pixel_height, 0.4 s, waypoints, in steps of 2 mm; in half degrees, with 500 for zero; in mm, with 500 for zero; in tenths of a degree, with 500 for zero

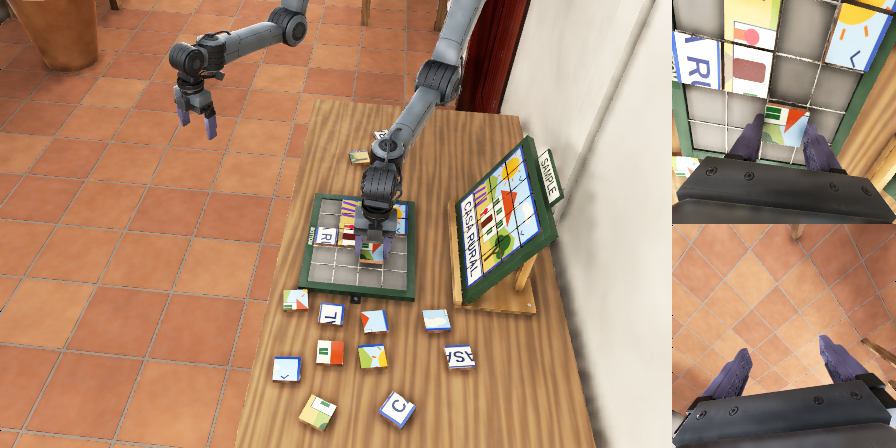R -356 928 1304, 0 100 0, 81 0 -58, 94. L 117 986 905, 0 100 0, 100 0 -9, 54. Base. Camera 1873, 2 71 71, 100 -3 0

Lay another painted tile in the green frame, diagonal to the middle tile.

R197126473 L371253438500500500490 B499500500
